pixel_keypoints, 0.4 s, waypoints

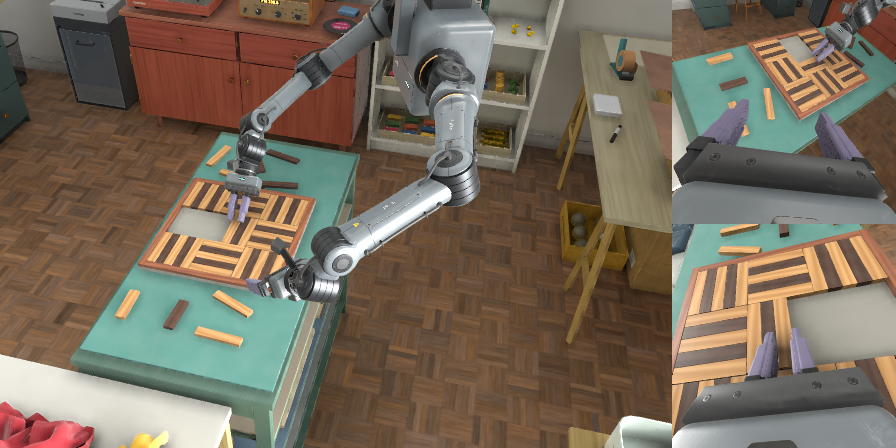R -287 -20 1779, -20 97 -15, -97 -18 14, 22. L -145 114 1390, -53 -2 85, 78 -40 48, 94. Base. Camera 1234, 4 -74 -67

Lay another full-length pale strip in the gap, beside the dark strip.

R409429500410491499391486500 L460581500 B500500500
